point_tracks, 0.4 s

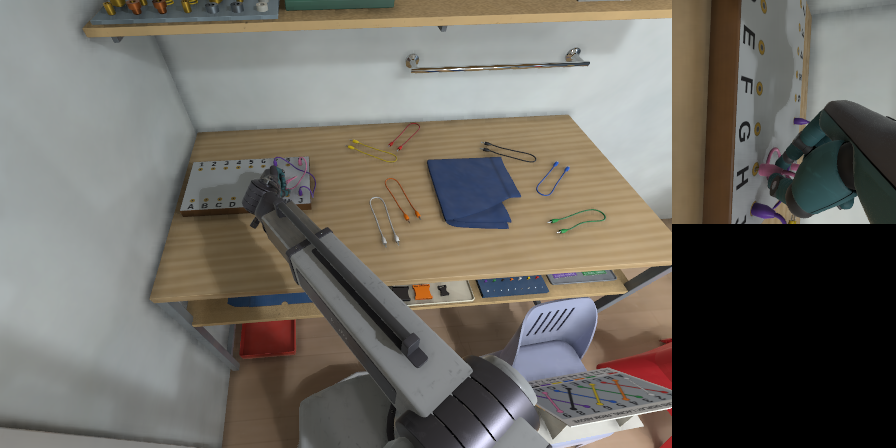R -154 -105 973, 53 8 85, -64 -62 46, 0, tips 15 42 121, 16 62 122, 6 36 85, -8 30 75, -17 31 67. Base. Head -5 53. Camera 1606, 0 -60 -80
0: (256.0, 181.5, 0.871)
1: (286.7, 190.7, 0.968)
2: (283.0, 187.0, 0.977)
3: (0.015, 0.042, 0.121)
4: (0.016, 0.062, 0.122)
5: (0.006, 0.036, 0.085)
6: (-0.008, 0.030, 0.075)
7: (-0.017, 0.031, 0.067)
base: (0.000, 0.000, 0.000)
head: (-0.081, 0.929)

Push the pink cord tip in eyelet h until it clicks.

0: (256.2, 181.7, 0.872)
1: (286.9, 190.9, 0.969)
2: (283.2, 187.2, 0.978)
3: (0.016, 0.057, 0.116)
4: (0.018, 0.050, 0.119)
5: (0.006, 0.034, 0.080)
6: (-0.008, 0.028, 0.070)
7: (-0.015, 0.030, 0.060)
